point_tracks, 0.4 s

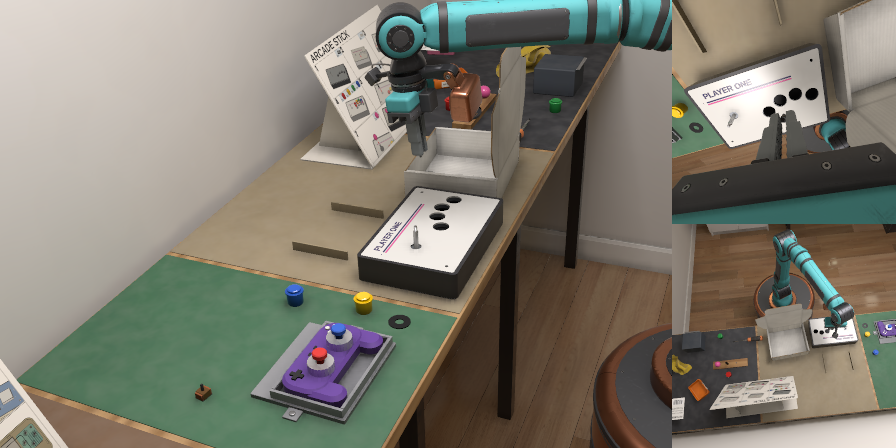R 156 -144 1511, 20 86 48, 49 -51 71, 7. Base. Camera 1680, -8 -87 -49
0: (408.3, 85.8, 1.454)
1: (415.1, 149.2, 1.501)
2: (421.3, 142.7, 1.521)
base: (0.000, 0.000, 0.000)

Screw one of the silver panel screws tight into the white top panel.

0: (425.2, 125.9, 1.380)
1: (429.7, 190.9, 1.429)
2: (431.6, 185.7, 1.446)
